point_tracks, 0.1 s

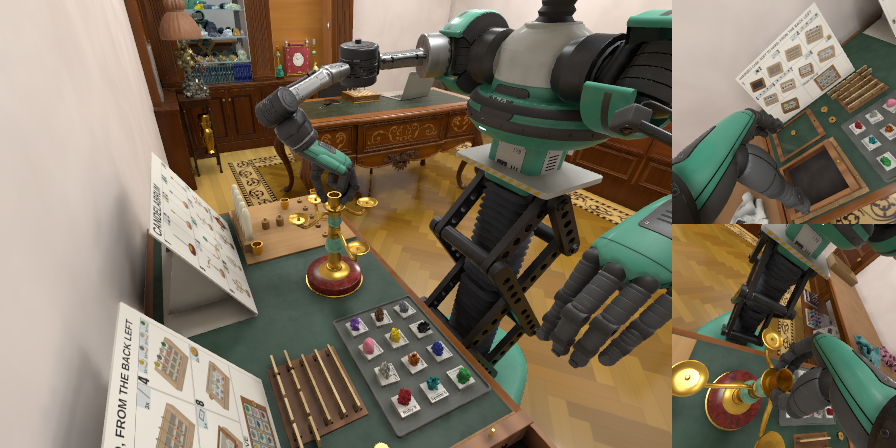R -5 -59 741, 0 85 53, 100 -4 6, 25, tips 14 27 124, 23 66 125, 5 67 126, -10 42 56, -22 42 51. L 263 94 346, 0 85 53, 91 -22 34, 96, tips 15 12 123, 21 -106 124, 4 -106 125, -13 -107 122, -28 -104 102. Base. Camera 579, 0 -85 -53
0: (332.3, 142.7, 0.677)
1: (322.2, 196.3, 0.740)
2: (342.7, 195.6, 0.743)
3: (0.014, 0.027, 0.124)
4: (0.023, 0.066, 0.125)
5: (0.005, 0.067, 0.126)
6: (-0.010, 0.042, 0.056)
7: (-0.022, 0.042, 0.051)
10: (648.6, 213.8, 0.283)
11: (626.6, 298.5, 0.366)
12: (552.2, 333.6, 0.327)
13: (0.015, 0.012, 0.123)
14: (0.021, -0.106, 0.124)
15: (0.004, -0.106, 0.125)
16: (-0.013, -0.107, 0.122)
17: (-0.028, -0.104, 0.102)
base: (0.000, 0.000, 0.000)

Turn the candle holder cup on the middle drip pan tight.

0: (332.3, 143.0, 0.677)
1: (322.4, 196.4, 0.741)
2: (342.3, 196.0, 0.742)
3: (0.014, 0.028, 0.124)
5: (0.006, 0.066, 0.125)
6: (-0.010, 0.040, 0.066)
7: (-0.021, 0.040, 0.059)
10: (648.8, 214.3, 0.283)
11: (626.7, 298.9, 0.366)
12: (552.2, 334.1, 0.326)
